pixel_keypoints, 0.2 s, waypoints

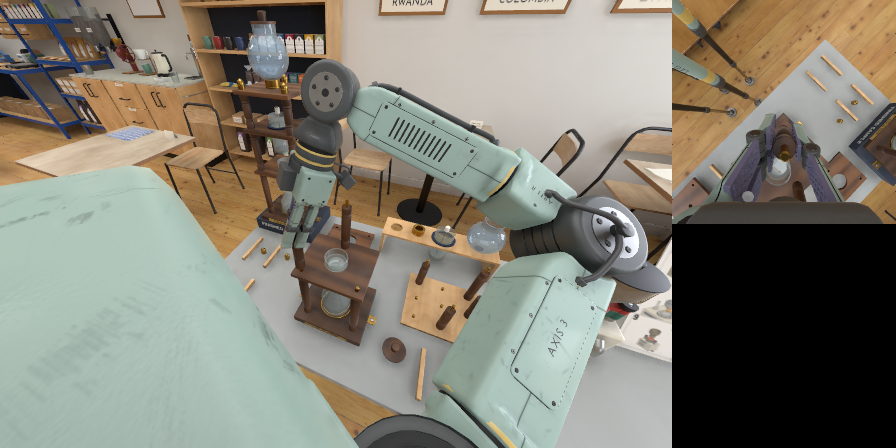R -83 19 427, -32 79 53, -38 -62 69, 20. Base. Head 48 42. Camera 615, 0 -75 -67

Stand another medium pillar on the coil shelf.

R473444532459532534455515522 B500500500 E499500
